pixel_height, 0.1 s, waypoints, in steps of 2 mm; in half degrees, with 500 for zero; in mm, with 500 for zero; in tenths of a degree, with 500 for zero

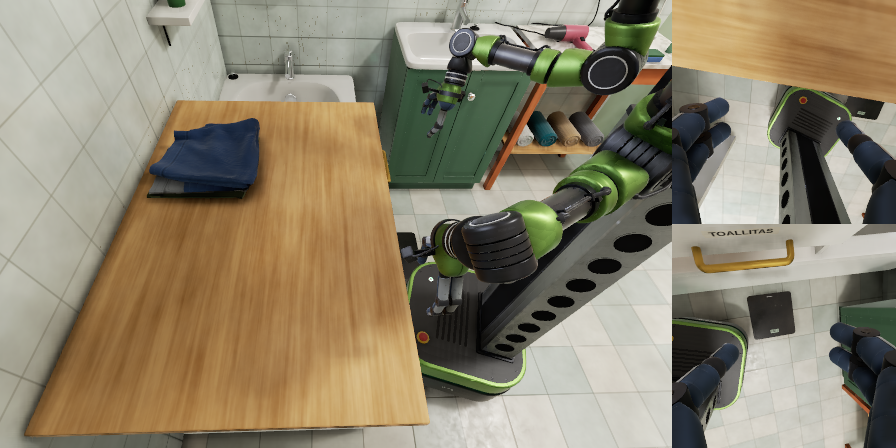R 320 647 941, -22 95 20, 1 -20 98, 78, tips 0 -48 146, 12 47 147, -12 47 147. L 197 573 318, -5 100 0, -11 -1 99, 92, tips 0 55 146, 12 -54 147, -12 -54 147. Base. Camera 1564, 3 78 62, 100 -3 0

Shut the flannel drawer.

R428119461500500500501t500500500i500500500m500500500 L431282496500501500501t500500500i500500500m500500500 B500500500
